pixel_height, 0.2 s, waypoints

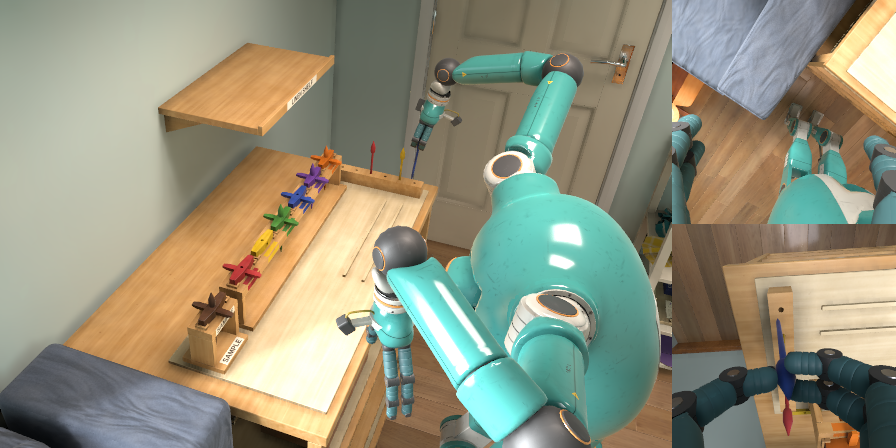R 275 887 1623, -21 98 6, -35 -1 -94, 4, tips 0 -12 128, 12 9 129, -12 9 130. L 110 770 683, 0 100 0, -23 0 97, 126, tips 0 75 145, 12 -74 147, -12 -74 147. Base. Camera 1063, 3 59 81, 100 -4 0

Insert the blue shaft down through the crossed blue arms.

R413142192500500500496t500505497i500497499m500495498 L384369293500501500500 B501500500
